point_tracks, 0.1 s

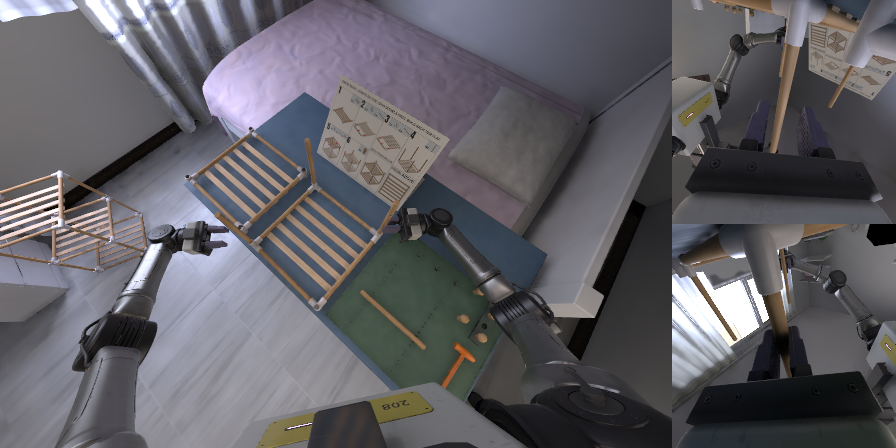R 163 6 729, -100 6 -5, 7 93 -37, 14. L -360 40 709, 100 -6 2, -6 -93 36, 36. Base. Camera 785, 0 -36 -93
0: (421.0, 222.6, 0.735)
1: (384.2, 219.8, 0.736)
2: (385.8, 229.7, 0.723)
10: (182.7, 237.8, 0.706)
11: (222.2, 227.3, 0.719)
12: (220.0, 244.2, 0.699)
base: (0.000, 0.000, 0.000)

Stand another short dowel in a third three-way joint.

0: (420.8, 222.9, 0.735)
1: (384.2, 222.1, 0.733)
2: (385.2, 227.9, 0.725)
10: (182.3, 238.2, 0.706)
11: (221.9, 227.6, 0.718)
12: (219.7, 244.5, 0.698)
